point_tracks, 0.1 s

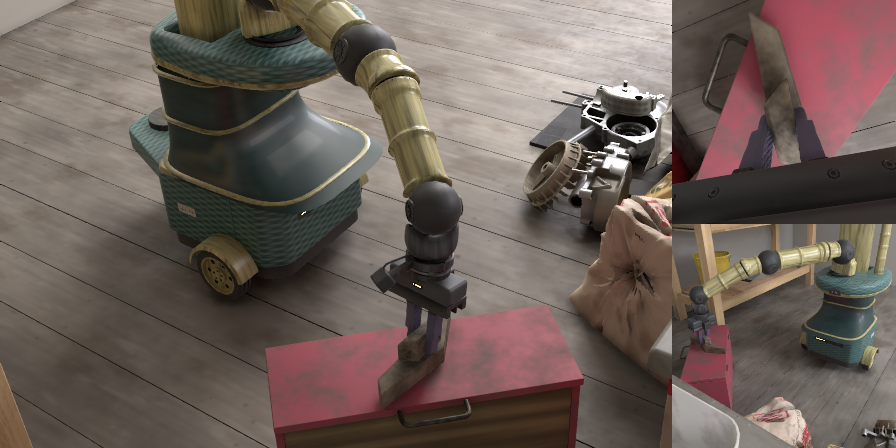R 130 175 1483, -3 88 47, -73 -34 59, 24. Camera 1330, -8 -81 -58
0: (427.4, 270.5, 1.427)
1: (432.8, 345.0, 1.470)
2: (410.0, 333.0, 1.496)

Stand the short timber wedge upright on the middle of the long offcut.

0: (423.9, 270.0, 1.427)
1: (423.3, 341.1, 1.478)
2: (412.8, 335.5, 1.490)
